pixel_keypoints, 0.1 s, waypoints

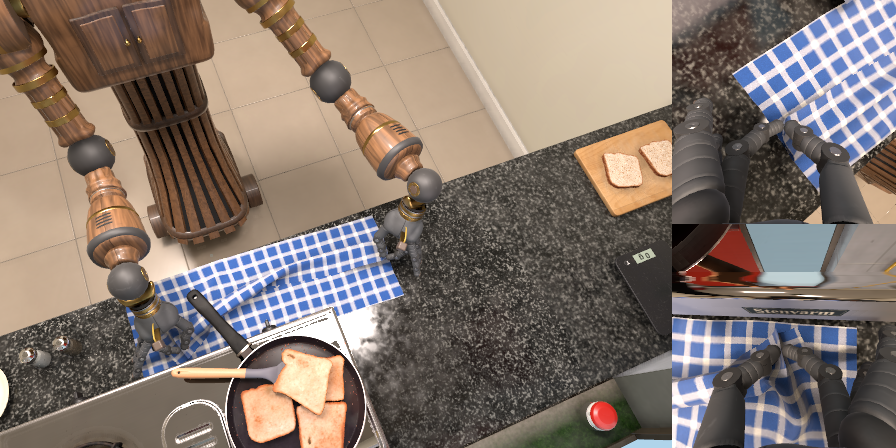R -361 281 1177, 22 72 66, -88 44 -19, 1, tips 0 -13 145, 23 100 131, 0 6 147, -23 96 135. L 129 73 1284, -28 68 68, -93 -37 -1, 0, tips 0 9 146, 23 -85 143, 0 -8 148, -23 -82 144. Camera 1257, 7 -37 -93

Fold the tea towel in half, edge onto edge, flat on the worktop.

R318636500344680499339685500t500501500i500499501m500499499r500504496 L568495500547541500554545500t500488495i500500500m500516493r500500500
